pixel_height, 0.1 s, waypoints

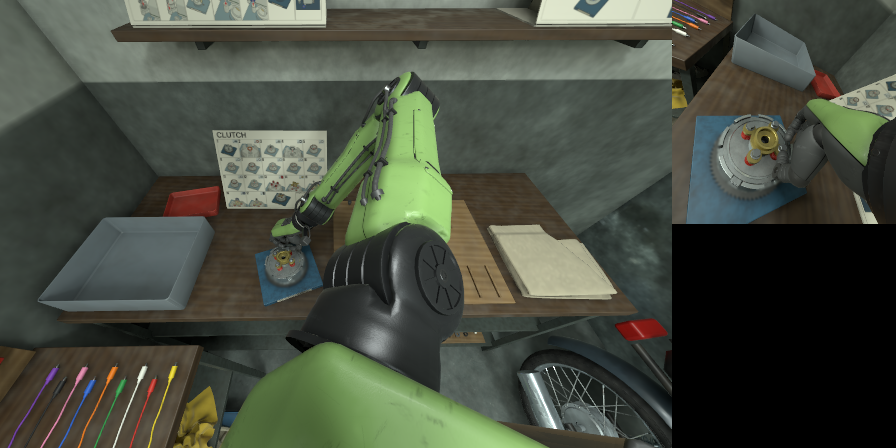R -152 610 375, -1 100 -8, -95 2 31, 8, tips 18 30 106, 18 64 107, 6 43 74, -10 40 66. Base. Head -66 52. Camera 703, 0 79 61, 100 0 0

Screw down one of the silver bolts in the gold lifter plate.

R287247096513487499494t501505498i501495498m500500498r500500498 B500500500 E502500
